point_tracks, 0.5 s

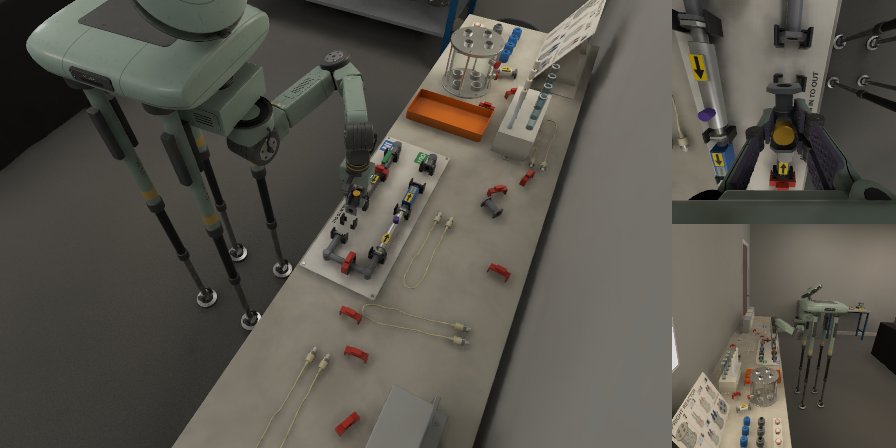R 60 -72 1263, 1 59 80, -90 -34 27, 24. Base. Camera 1080, -1 -59 -81
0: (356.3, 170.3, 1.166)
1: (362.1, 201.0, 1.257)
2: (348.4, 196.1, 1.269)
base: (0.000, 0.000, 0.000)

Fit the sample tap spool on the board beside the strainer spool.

0: (355.1, 174.1, 1.188)
1: (356.7, 202.5, 1.282)
2: (350.8, 200.0, 1.288)
